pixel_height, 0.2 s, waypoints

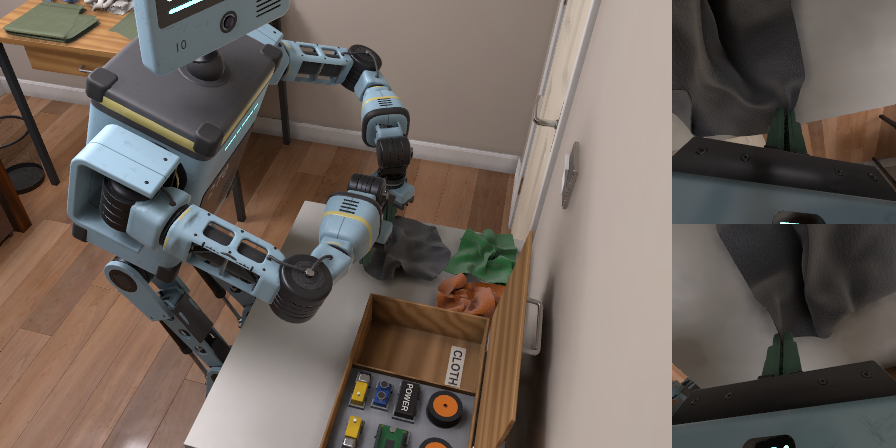R 49 1059 1000, 0 100 1, 89 1 -45, 2. L 116 1082 1166, -1 100 0, -73 -1 69, 3. Base. Camera 1096, -1 69 73, 100 2 0

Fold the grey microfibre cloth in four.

R364258036500501500498 L388217011500500500502 B500500500
